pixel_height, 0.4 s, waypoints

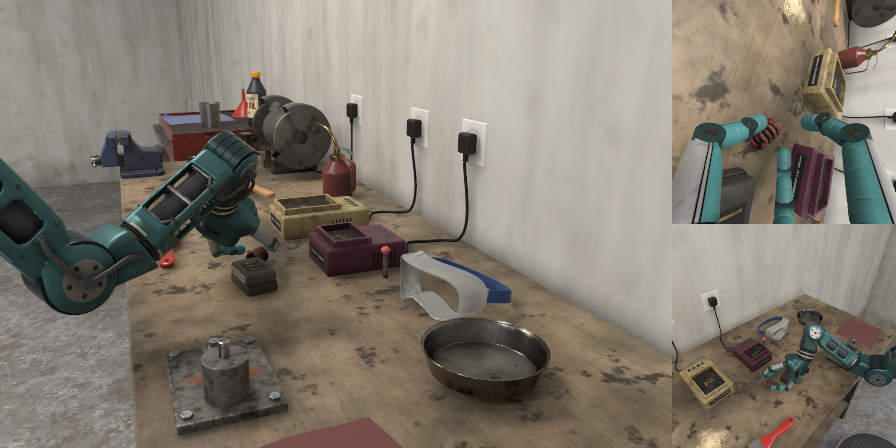R -153 341 1008, 26 59 76, 82 -56 15, 46, tips 0 -31 153, 27 16 152, -27 16 153. Camera 393, 0 30 95, 100 1 0

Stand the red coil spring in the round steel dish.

R254248031500500500499t500500500i500500500m500500500
